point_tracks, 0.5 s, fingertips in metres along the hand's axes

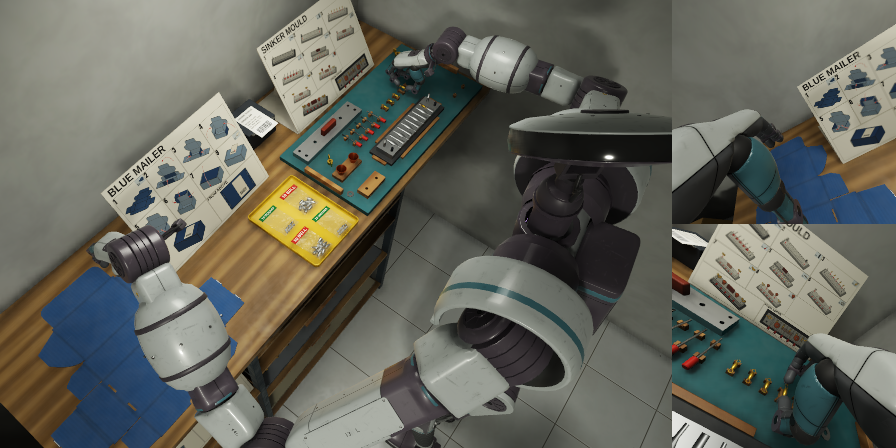R 224 -458 1835, -4 53 84, -79 -54 30, 12, tips 24 35 134, 26 79 136, 9 55 81. L -443 104 1196, -3 54 84, 86 45 -26, 119, tips 21 13 152, 30 -130 154, 6 -130 154. Base. Camera 1342, 3 -54 -84
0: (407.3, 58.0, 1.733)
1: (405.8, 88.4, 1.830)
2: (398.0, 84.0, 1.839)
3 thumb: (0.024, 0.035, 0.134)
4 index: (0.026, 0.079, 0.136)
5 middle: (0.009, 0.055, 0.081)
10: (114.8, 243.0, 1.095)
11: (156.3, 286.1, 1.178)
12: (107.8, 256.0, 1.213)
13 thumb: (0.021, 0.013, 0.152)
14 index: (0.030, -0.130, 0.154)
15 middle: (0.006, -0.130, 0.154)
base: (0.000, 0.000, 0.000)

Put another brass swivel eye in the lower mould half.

0: (418.9, 72.6, 1.671)
1: (415.2, 102.5, 1.769)
2: (410.1, 99.6, 1.775)
3 thumb: (0.025, 0.038, 0.132)
4 index: (0.026, 0.075, 0.134)
5 middle: (0.009, 0.054, 0.082)
10: (114.9, 243.1, 1.094)
11: (156.5, 286.2, 1.178)
12: (107.9, 256.1, 1.213)
